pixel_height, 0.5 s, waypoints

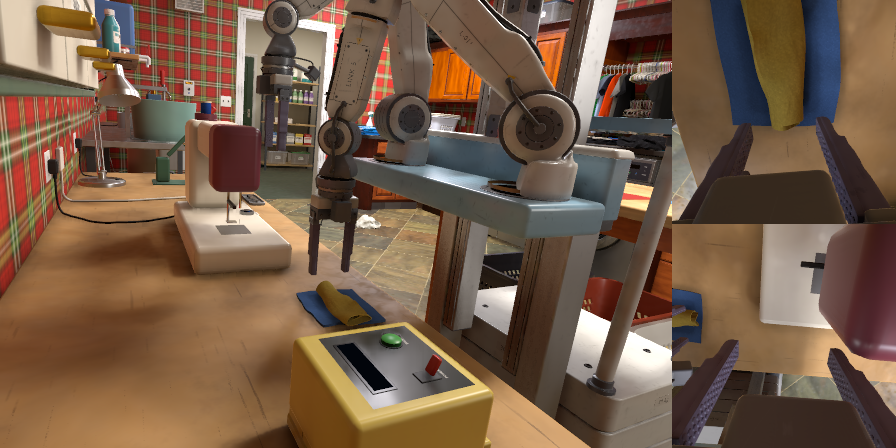R -127 69 942, 0 100 0, -42 0 91, 80. L 11 281 782, 0 100 0, -91 0 -42, 56. Camera 344, 2 24 97, 100 -8 0

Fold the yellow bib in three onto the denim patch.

R274142275 L328266062500500500453
